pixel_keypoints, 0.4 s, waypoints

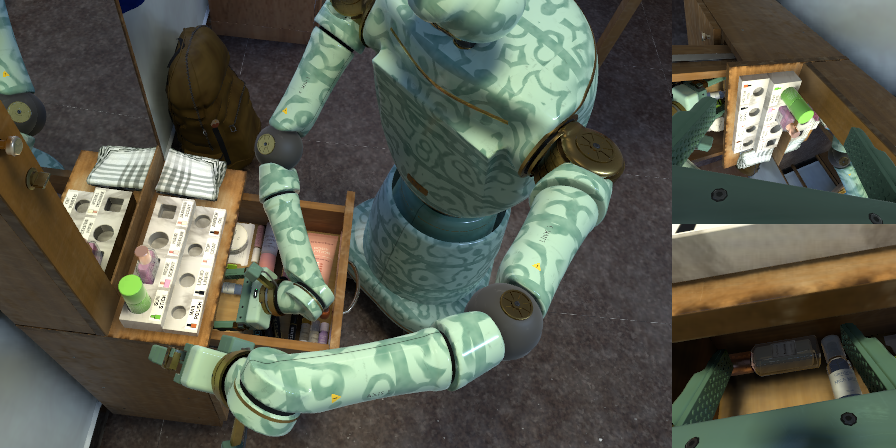R -239 151 1143, -91 8 40, 11 -89 45, 92. L -185 190 776, -56 7 82, -78 -36 -50, 110. Base. Camera 1133, 8 -51 -85

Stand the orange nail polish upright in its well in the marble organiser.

R418611515361654515373575514 L400728500316690499405726502 B500500500
